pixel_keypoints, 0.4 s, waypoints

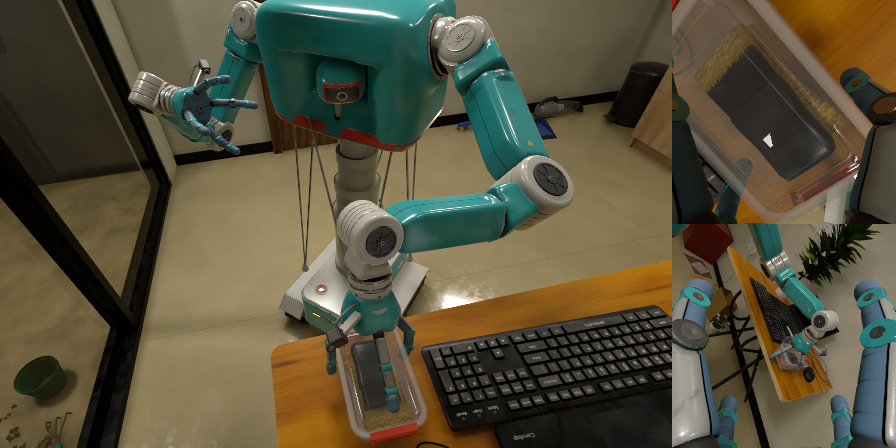R -207 -209 712, 89 33 -31, -45 55 -70, 126, tips 0 -73 123, 72 0 123, 0 72 123, -72 0 123. L 54 205 551, 6 92 40, -98 13 -16, 98, tips 0 62 124, 96 0 109, 0 -49 123, -96 0 109. Camera 565, -4 -74 -67

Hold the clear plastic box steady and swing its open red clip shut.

R348322500417323499368364502 L533594493504703497564685490t500463496i492500506m500545485r508500506
